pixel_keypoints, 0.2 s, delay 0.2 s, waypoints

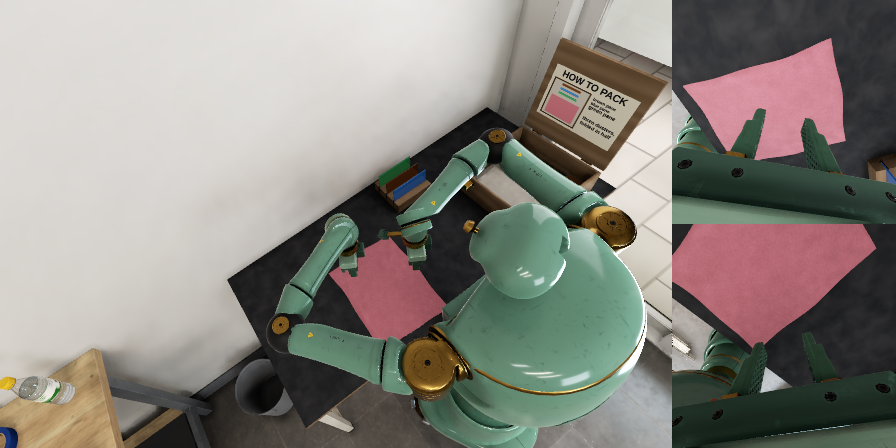R 237 105 1112, 19 53 83, -2 -84 54, 43. L 53 128 1138, 19 53 82, -2 -84 55, 43. Base. Camera 1203, -19 -53 -83

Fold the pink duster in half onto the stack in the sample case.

R573515531578557528569532528 L511552501514565501521592500 B500500501
